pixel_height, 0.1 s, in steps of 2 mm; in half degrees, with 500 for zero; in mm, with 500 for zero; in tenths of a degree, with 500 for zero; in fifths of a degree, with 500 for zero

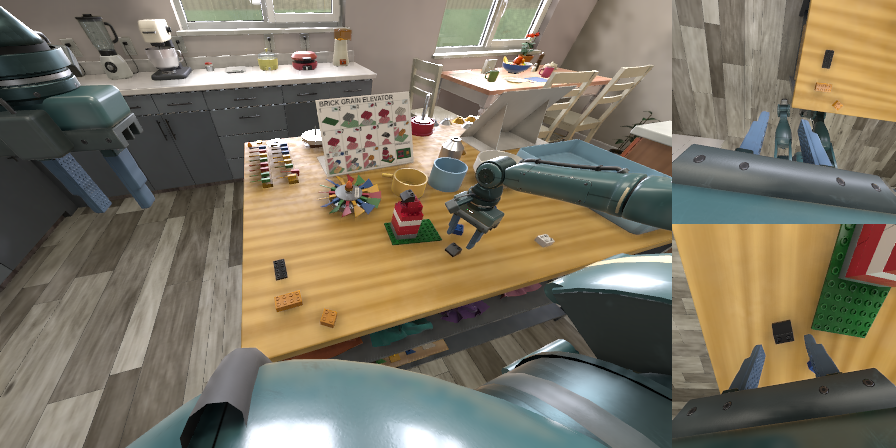R 354 476 444, 0 100 0, -50 0 86, 56. L -272 178 232, -1 100 0, 98 1 19, 41. Base. Head -20 44. Camera 1338, 0 69 72, 100 0 0

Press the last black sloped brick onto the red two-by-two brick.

R460236431 L120198580 B500500500
